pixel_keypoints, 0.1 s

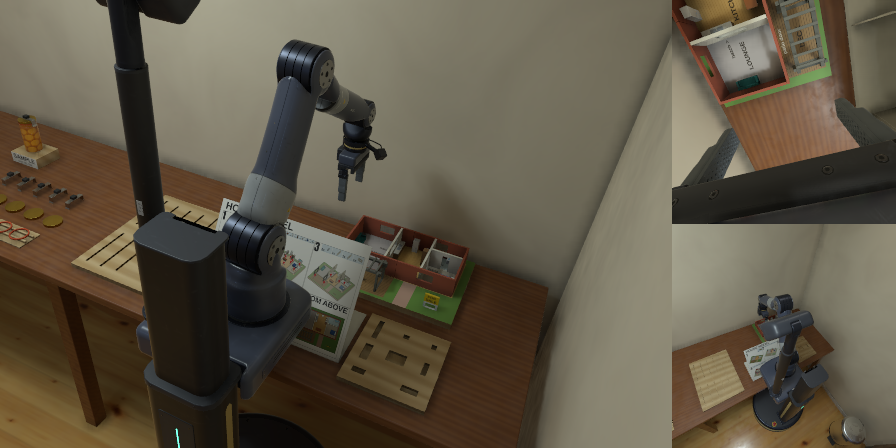R 42 -104 1553, -8 82 57, -42 49 -76, 110. Base. Camera 1062, 8 -81 -57

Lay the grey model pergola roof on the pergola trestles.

done
